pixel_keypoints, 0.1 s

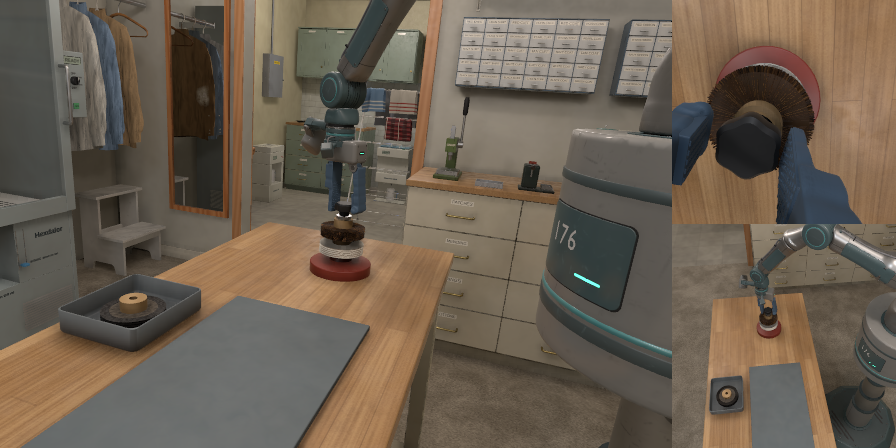R 0 -41 1038, -6 96 27, -78 -21 59, 51. Base. Camera 1202, 7 -96 -26

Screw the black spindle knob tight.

R500392488513476505481471473 B500500500
